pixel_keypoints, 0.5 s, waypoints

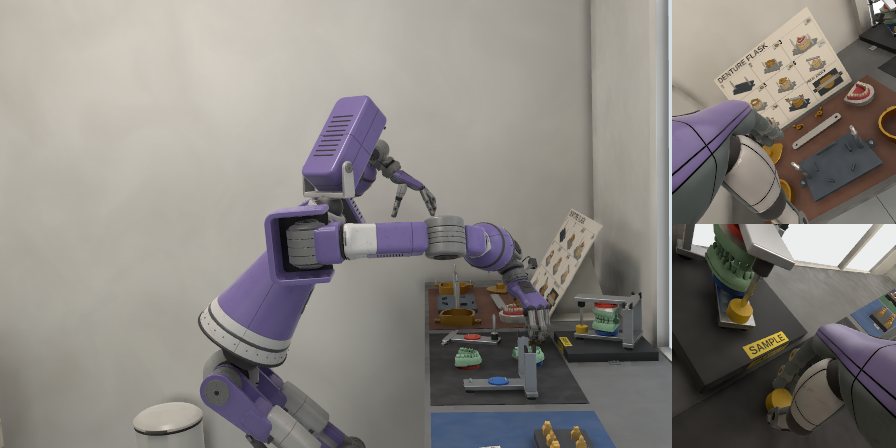R 496 276 1838, 6 99 12, 33 9 -94, 21, tips 15 29 125, 22 63 126, 4 65 125, -13 58 122. L 239 -34 2298, 6 99 12, -99 4 12, 96, tips 15 12 123, 21 -106 124, 4 -106 125, -13 -107 122. Base. Camera 558, -6 -99 -12

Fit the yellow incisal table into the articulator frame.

R683556461680628456689631466t502518495i498488496m500495498r500500500 L574425500 B500500500
